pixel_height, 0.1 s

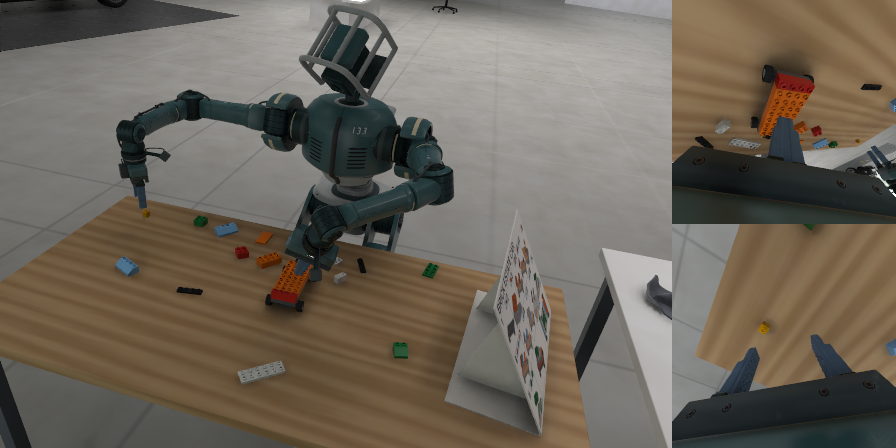R -535 744 1351, 1 100 -1, 47 -1 -88, 73. L -34 716 997, -28 87 40, -94 -34 8, 0. Base. Camera 828, 4 50 86, 100 -7 0

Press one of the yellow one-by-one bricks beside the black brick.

R139197084500500500500 L299269112500500500501 B503512464
